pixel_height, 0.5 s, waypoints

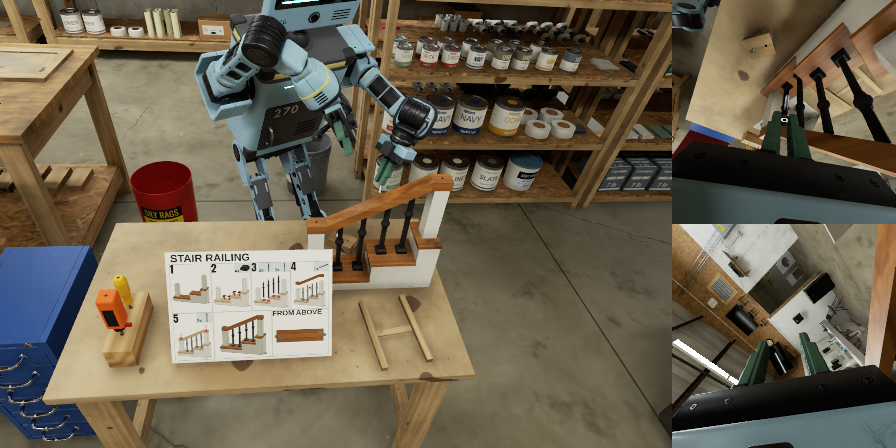R 63 602 1011, 10 0 -100, 47 88 5, 42. L 181 735 1045, -34 90 -26, 57 -2 -82, 10. Base. Camera 1058, 4 66 75, 100 -7 0

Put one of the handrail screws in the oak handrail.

R344143455500500500500 L414156435501441509491 B500500500
